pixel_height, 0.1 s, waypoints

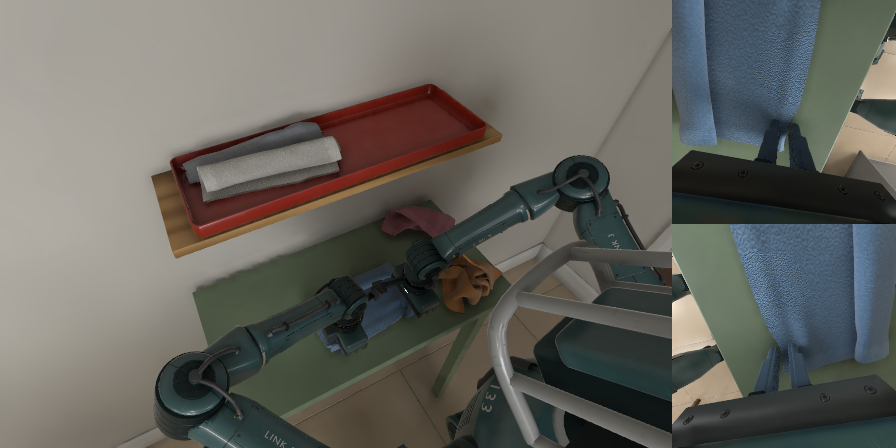R 158 820 465, -3 100 6, -45 -6 89, 14. L 6 820 381, -3 100 5, 44 6 -90, 15. Base. Camera 836, -1 75 67, 100 1 0

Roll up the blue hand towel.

R406306016498500499496 L341341014498500499496 B500500500
